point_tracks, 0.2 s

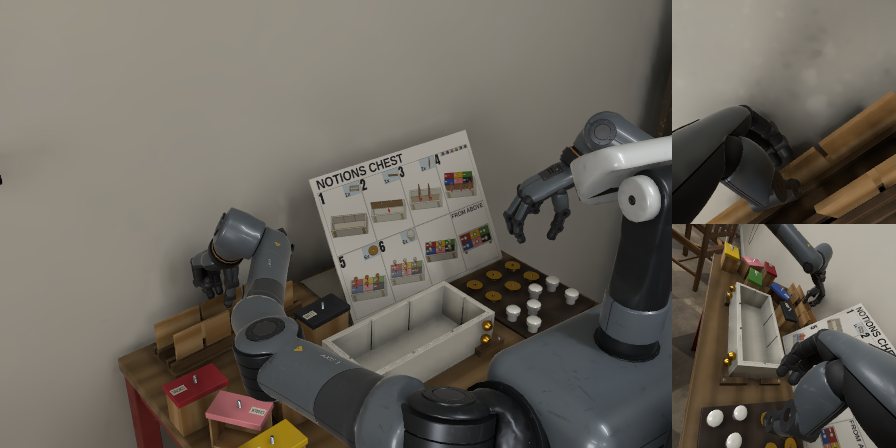R 372 17 1423, -1 87 49, -100 2 -7, 43, tips 17 17 124, 26 77 125, 6 77 124, -13 40 67. L -222 137 1480, 0 87 50, 65 38 -66, 26, tips 17 -26 124, 25 -68 124, 6 -68 124, -13 -40 67. Base. Camera 936, 0 -87 -50
0: (544.6, 173.7, 1.365)
1: (551.6, 231.6, 1.426)
2: (518.4, 232.4, 1.421)
3: (0.017, 0.017, 0.124)
4: (0.026, 0.077, 0.125)
5: (0.006, 0.077, 0.124)
6: (-0.013, 0.040, 0.067)
10: (215.5, 240.8, 1.420)
11: (227.0, 299.0, 1.465)
12: (214.0, 288.6, 1.496)
13: (0.017, -0.026, 0.124)
14: (0.025, -0.068, 0.124)
15: (0.006, -0.068, 0.124)
16: (-0.013, -0.040, 0.067)
base: (0.000, 0.000, 0.000)

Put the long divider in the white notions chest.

0: (544.8, 173.6, 1.365)
1: (551.9, 231.5, 1.426)
2: (518.5, 232.4, 1.421)
3: (0.017, 0.016, 0.123)
5: (0.006, 0.076, 0.125)
6: (-0.013, 0.040, 0.066)
10: (216.5, 244.6, 1.425)
11: (228.1, 302.5, 1.470)
12: (215.0, 292.0, 1.500)
13: (0.017, -0.025, 0.124)
